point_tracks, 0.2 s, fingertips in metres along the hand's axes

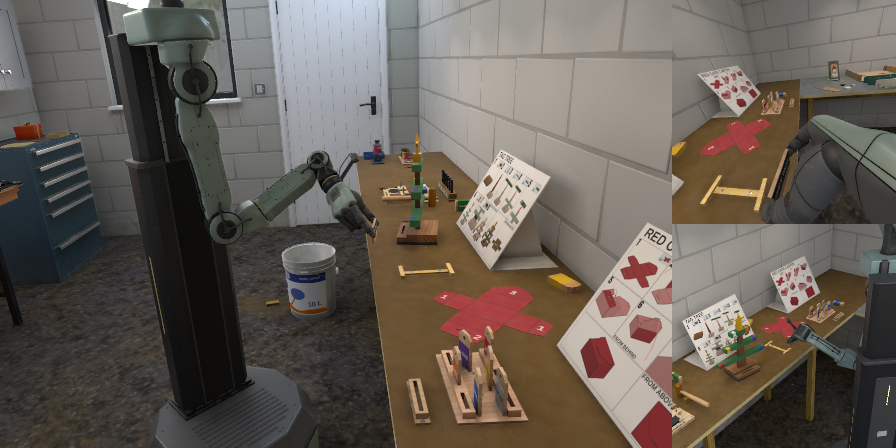R 105 8 1410, 70 70 11, -17 32 -93, 52, tips 20 8 149, 19 104 150, 8 54 76, -13 52 67. Base. Camera 601, -6 -95 -32
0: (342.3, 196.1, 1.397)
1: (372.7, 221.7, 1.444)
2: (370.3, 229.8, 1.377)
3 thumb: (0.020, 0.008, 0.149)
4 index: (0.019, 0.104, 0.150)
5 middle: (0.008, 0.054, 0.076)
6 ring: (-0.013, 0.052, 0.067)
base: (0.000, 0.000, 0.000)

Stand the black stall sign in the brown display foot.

0: (347.1, 194.1, 1.450)
1: (375.9, 219.7, 1.491)
2: (374.1, 225.9, 1.439)
3 thumb: (0.020, 0.024, 0.148)
4 index: (0.021, 0.088, 0.149)
5 middle: (0.008, 0.053, 0.076)
